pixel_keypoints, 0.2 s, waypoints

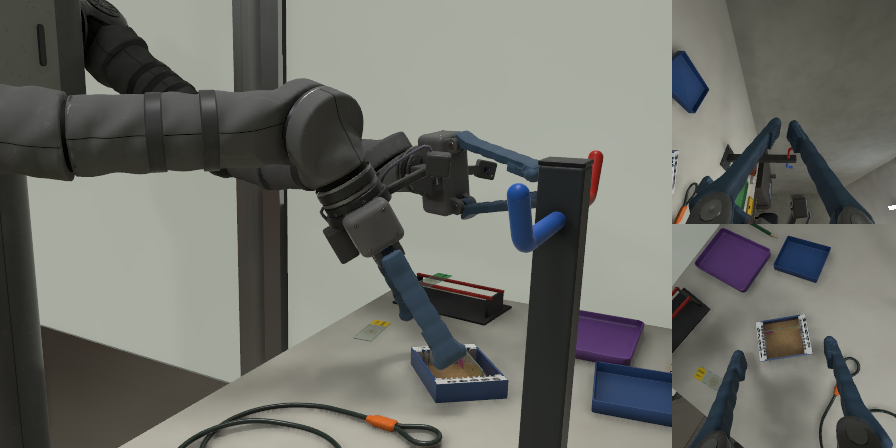R 99 113 700, 49 84 25, 15 20 -97, 120. L 214 -42 695, 56 16 -81, -11 -96 -26, 11. Camera 317, 1 -98 -21

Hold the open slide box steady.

R538516500 L611460524671493519680523530
